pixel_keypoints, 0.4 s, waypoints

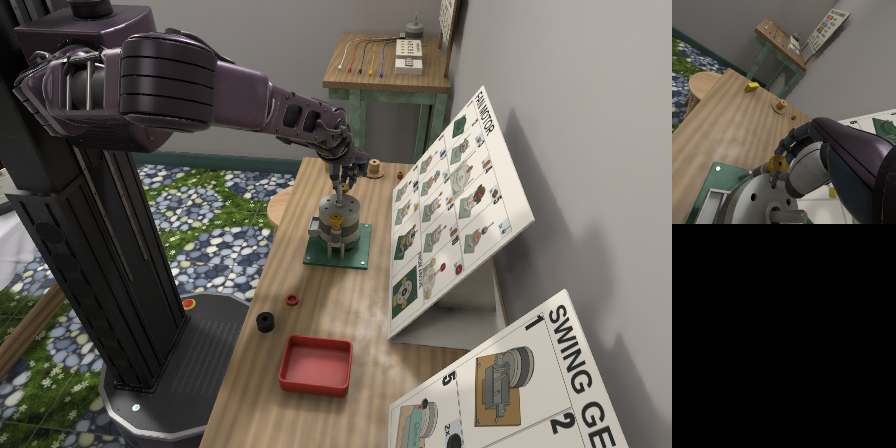R 13 -73 833, -1 78 63, 49 -54 68, 16, tips 12 25 104, 20 55 105, 4 53 104, -8 34 51, -17 33 46. Base. Camera 578, 0 -78 -63

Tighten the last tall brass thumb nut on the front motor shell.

R507358502500445510510439493t502505499i499498500m501497499r500501497l500501498 B500500500
